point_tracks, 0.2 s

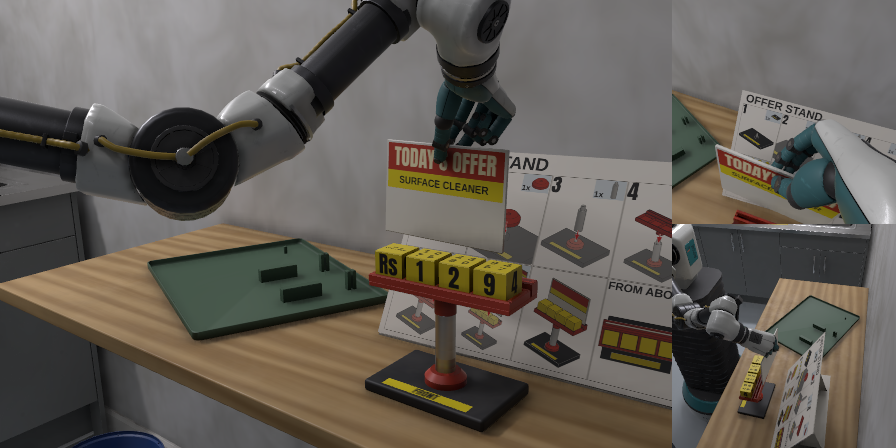R 137 -90 870, -27 80 54, 68 -24 70, 0, tips 15 40 124, 24 54 125, 6 53 126, -10 43 56, -22 41 51. Base. Camera 424, -4 -97 -25
0: (480.4, 62.1, 0.806)
1: (439.6, 152.1, 0.863)
2: (448.7, 149.4, 0.877)
3: (0.015, 0.040, 0.124)
4: (0.024, 0.054, 0.125)
5: (0.006, 0.053, 0.126)
6: (-0.010, 0.043, 0.056)
7: (-0.022, 0.041, 0.051)
base: (0.000, 0.000, 0.000)

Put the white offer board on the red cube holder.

0: (501.3, 68.3, 0.774)
1: (457.0, 161.8, 0.829)
2: (465.5, 158.9, 0.844)
3: (0.017, 0.059, 0.116)
4: (0.022, 0.045, 0.122)
5: (0.005, 0.042, 0.120)
6: (-0.010, 0.042, 0.056)
7: (-0.021, 0.041, 0.051)
